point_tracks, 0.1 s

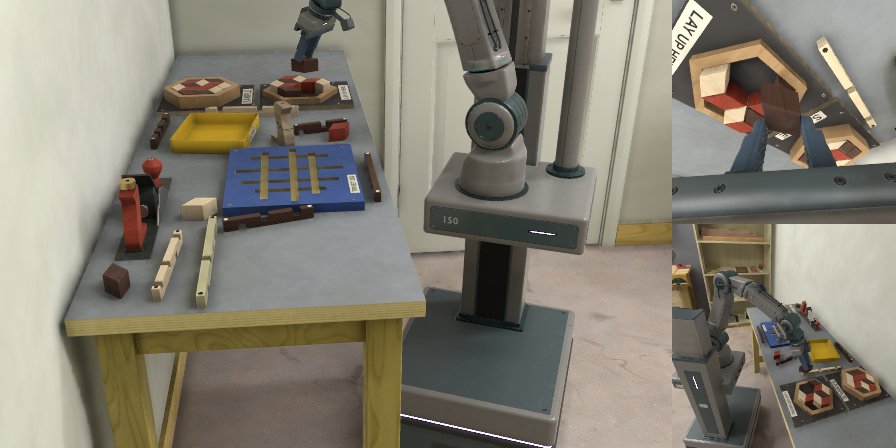R -82 -433 1995, -35 70 62, -55 38 -74, 34. Base. Camera 648, -2 -89 -45
0: (318.7, 12.7, 1.920)
1: (309.0, 51.2, 2.015)
2: (296.8, 55.9, 1.975)
base: (0.000, 0.000, 0.000)

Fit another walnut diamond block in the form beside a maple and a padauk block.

0: (319.2, 12.5, 1.969)
1: (312.1, 49.6, 2.066)
2: (298.7, 53.4, 2.032)
